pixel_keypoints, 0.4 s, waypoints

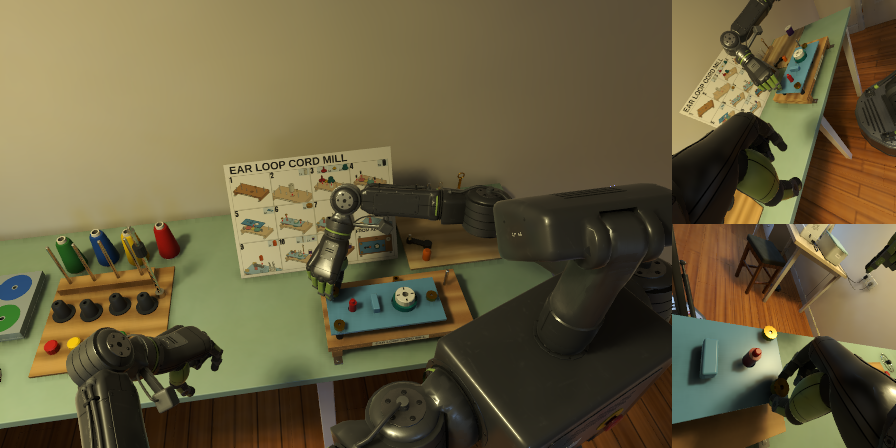R -5 155 1131, 3 71 71, -45 64 -62, 10, tips 15 28 124, 15 62 126, 6 43 74, -10 40 65, -21 39 59. L -230 263 839, 4 71 71, -61 58 -54, 25, tips 15 -19 125, 15 -74 125, 7 -44 74, -10 -40 66, -21 -39 60. Base. Camera 1770, -3 -70 -71

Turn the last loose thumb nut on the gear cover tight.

R495547501500593498495602504t502517494i503482494m500500495r500500496l501501496 L348670500357739502375714499t500500500i500500500m500500500r500500499l499500500 B500500500
